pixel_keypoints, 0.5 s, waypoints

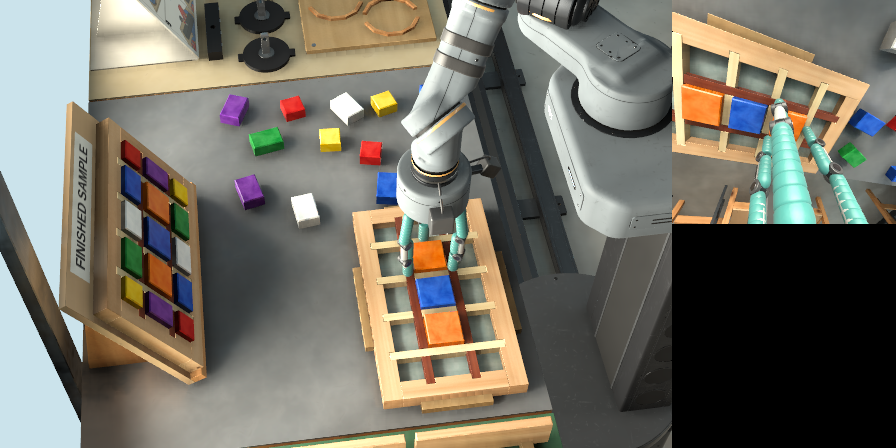R 137 45 1604, 3 60 80, -92 -30 25, 62. Base. Camera 1351, -2 -60 -80

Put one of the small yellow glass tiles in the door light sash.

R593459495617547495562520496 B500500500
